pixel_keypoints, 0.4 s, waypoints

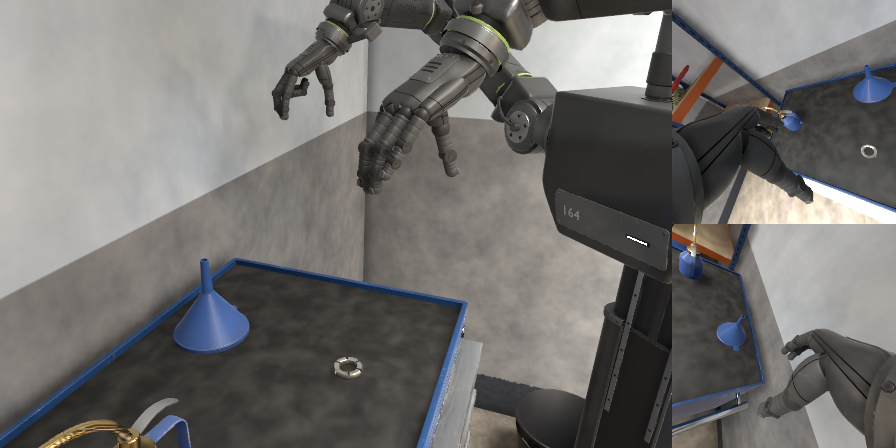R -50 -193 870, -1 93 36, -92 13 -37, 71, tips 13 -2 104, 20 81 105, 5 81 105, -8 34 56, -18 33 51. L 75 -51 509, 0 92 38, 92 -15 36, 81, tips 13 10 103, 18 -89 104, 3 -90 105, -11 -90 102, -24 -88 86. Camera 458, 0 -92 -38

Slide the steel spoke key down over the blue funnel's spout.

R482269554489376515456369519t501514501i500492500m500492499r500500500l500500498 L579235502614415502528432502
